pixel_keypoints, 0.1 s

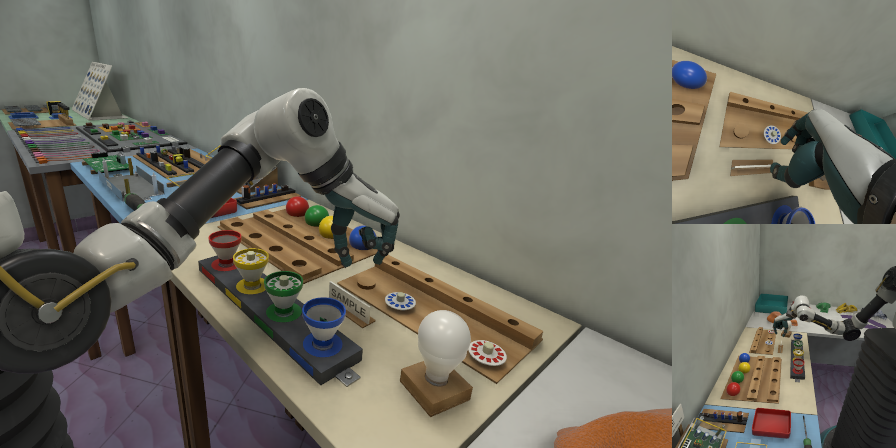R 40 49 597, -5 91 40, 97 -6 24, 19, tips 15 23 124, 15 71 125, 6 43 74, -10 41 65, -22 39 59. Base. Camera 372, 4 -92 -39

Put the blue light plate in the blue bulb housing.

R562438532543550533565550523t500500500i500499500m500500500r500500500l500500500 B500500500
